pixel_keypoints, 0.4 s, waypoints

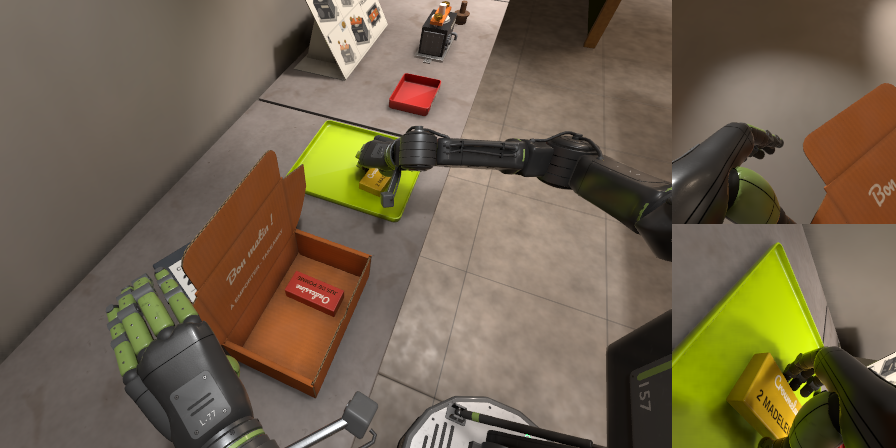R 110 -127 877, 28 18 94, -85 -40 33, 62, tips 15 9 124, 21 86 126, 4 86 126, -13 84 121, -26 83 111. L -162 107 388, -49 -16 86, 37 85 37, 96, tips 15 12 123, 21 -106 124, 4 -106 125, -13 -107 122, -28 -104 102. Base. Camera 645, -2 -61 -79

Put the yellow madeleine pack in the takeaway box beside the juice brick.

R534394502558428504531413500t500502500i500492500m500496500r500492500l499508498 L372733500378701500321582500t500500500i500500500m500500500 B500500500
